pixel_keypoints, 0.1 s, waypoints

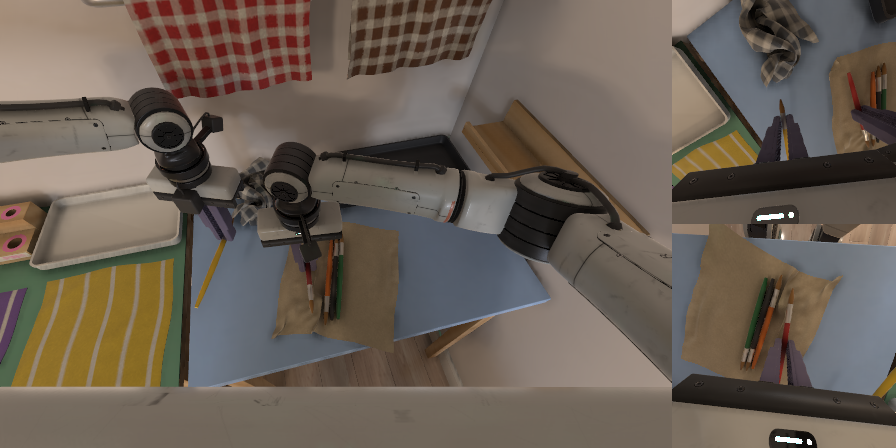R -57 79 596, 0 56 83, -99 11 -8, 11. L -218 17 583, 0 56 83, 99 12 -8, 11. Base. Head 0 56. Camera 573, 0 -56 -83

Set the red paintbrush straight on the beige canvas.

R474512498485560496472560500 L366452500395512501383510500 B500500500 E499499
